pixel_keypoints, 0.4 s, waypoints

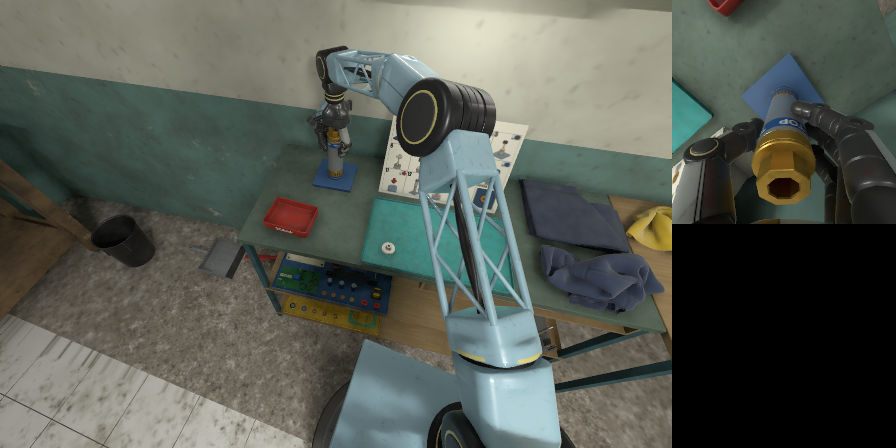R -3 -278 1001, 1 59 81, -57 -66 49, 51, tips 0 -38 176, 30 17 174, 0 36 178, -30 23 176. Camera 791, 0 -59 -81

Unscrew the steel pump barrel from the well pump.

R499336499506383512491380485t500524493i500491496m500487497r500488496
